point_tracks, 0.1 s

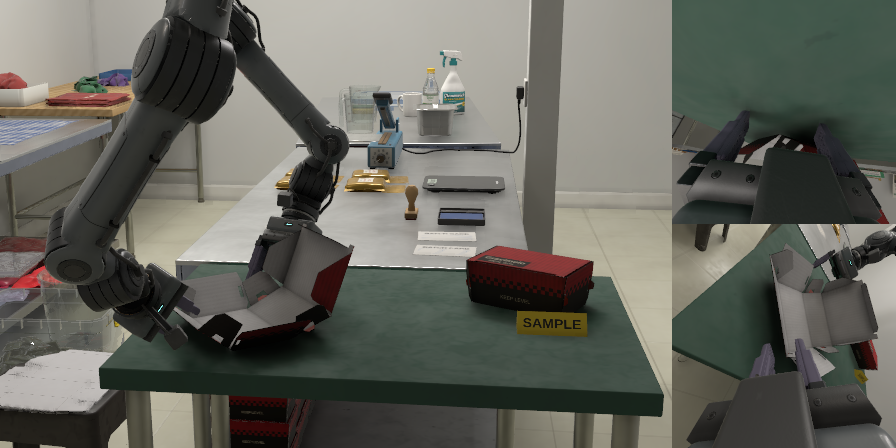R -230 141 1438, 30 33 90, 55 -82 12, 32. L -109 108 1759, -30 90 -32, 86 11 -49, 94. Base. Camera 551, -1 -97 -24
0: (141.5, 296.8, 1.331)
1: (170.0, 332.3, 1.435)
2: (190.0, 303.1, 1.442)
10: (295.5, 223.2, 1.797)
11: (301.3, 287.1, 1.730)
12: (249.2, 278.1, 1.787)
base: (0.000, 0.000, 0.000)

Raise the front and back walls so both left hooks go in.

0: (145.1, 297.7, 1.340)
1: (172.9, 333.5, 1.444)
2: (192.9, 304.5, 1.451)
10: (295.2, 223.2, 1.797)
11: (301.0, 287.1, 1.731)
12: (248.8, 278.1, 1.787)
